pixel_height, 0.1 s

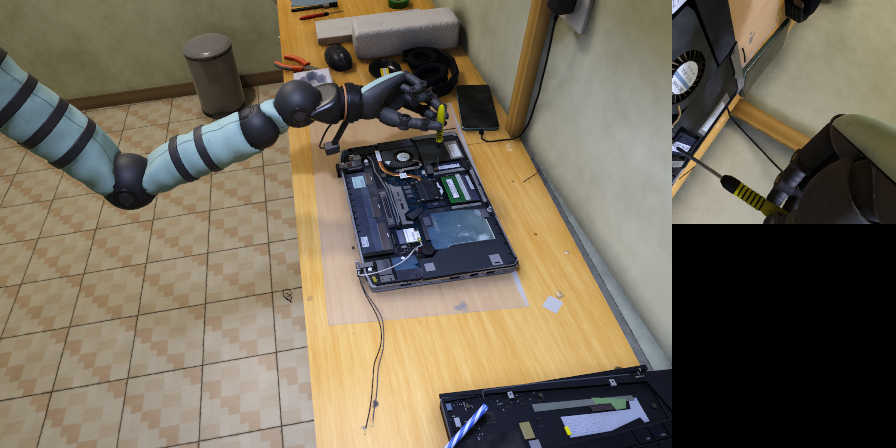R 132 485 683, 86 18 -48, 48 2 88, 4, tips 15 36 124, 21 55 125, 5 54 125, -12 43 56, -28 40 51. Base. Camera 610, -6 73 69, 100 8 0

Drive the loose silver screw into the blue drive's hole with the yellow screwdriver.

R437121125500492500496t506533484i498481491m500485492r500500501l500500500 B500500500
